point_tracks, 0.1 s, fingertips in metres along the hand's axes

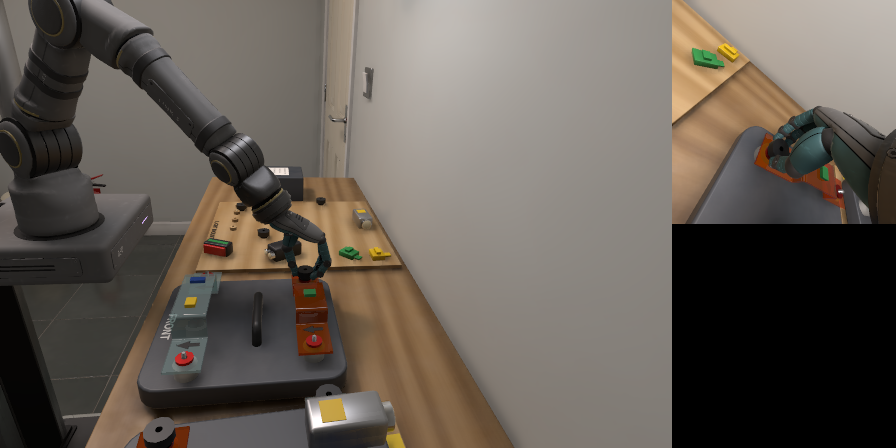R -53 79 684, -6 91 41, 100 8 -4, 18, tips 10 24 104, 21 54 105, 4 55 104. Base. Camera 424, 5 -91 -40
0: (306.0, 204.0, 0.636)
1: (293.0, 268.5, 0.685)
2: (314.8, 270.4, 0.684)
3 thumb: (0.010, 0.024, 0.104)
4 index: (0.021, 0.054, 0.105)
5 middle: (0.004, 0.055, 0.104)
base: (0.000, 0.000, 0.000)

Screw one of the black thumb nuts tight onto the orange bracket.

0: (306.4, 204.5, 0.637)
1: (298.8, 268.0, 0.690)
2: (310.4, 271.7, 0.681)
3 thumb: (0.018, 0.059, 0.086)
4 index: (0.017, 0.035, 0.097)
5 middle: (0.004, 0.040, 0.098)
